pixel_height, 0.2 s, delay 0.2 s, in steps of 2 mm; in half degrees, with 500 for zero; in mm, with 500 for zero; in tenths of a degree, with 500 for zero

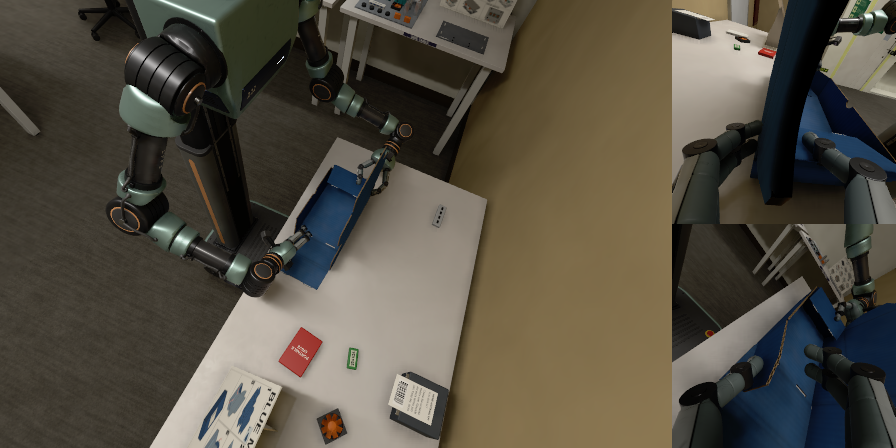R 2 887 455, 39 46 79, 67 -74 10, 44, tips 0 -31 146, 12 30 146, -12 30 147. L 231 879 666, -51 40 -76, -86 -22 46, 44, tips 0 28 145, 12 -30 146, -12 -36 146. Base. Camera 1753, 12 86 49, 99 -14 0

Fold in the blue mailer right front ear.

R316230433498491496489t500507498i500496499m500496499 L365185433500500499485t500490498i500509498m500503500 B500500500
